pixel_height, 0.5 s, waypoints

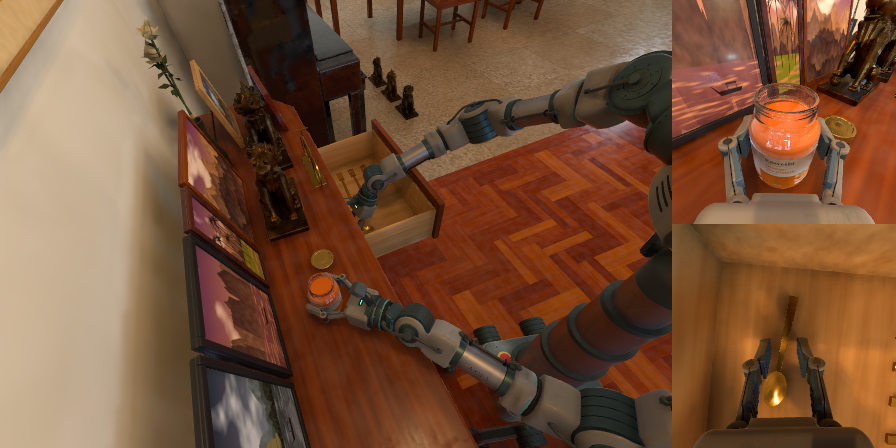R -60 867 648, -42 88 -21, -46 -1 89, 33. L -122 648 316, -89 14 43, 43 -1 90, 69. Base. Camera 897, -10 78 62, 99 13 0

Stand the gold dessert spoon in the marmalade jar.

R350232021 L319292249500500500491 B500500500
